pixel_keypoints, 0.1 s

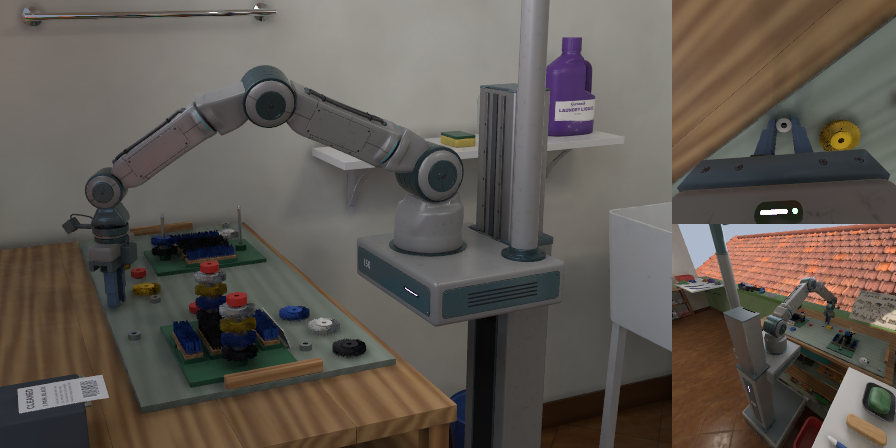R -434 147 1617, 1 96 27, 18 -27 95, 21. Base. Camera 1465, -2 -97 -26

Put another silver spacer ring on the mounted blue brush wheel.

R277508503280597509285592497 B500500500
